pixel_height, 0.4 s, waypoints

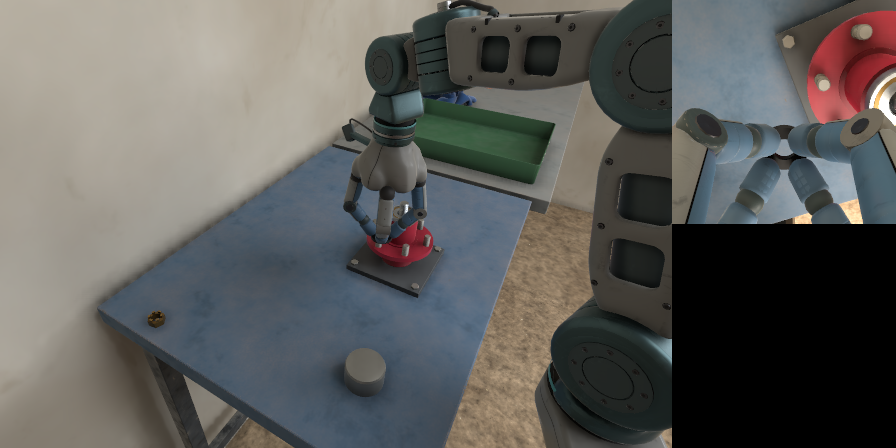R 83 392 527, -1 100 0, 99 1 -13, 16, tips 0 -17 155, 17 0 156, 0 18 155, -18 0 156. Base. Camera 534, 1 59 81, 100 -2 0

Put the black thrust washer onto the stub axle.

R401193170499513499485t500503499i494500497m500495498r506500497
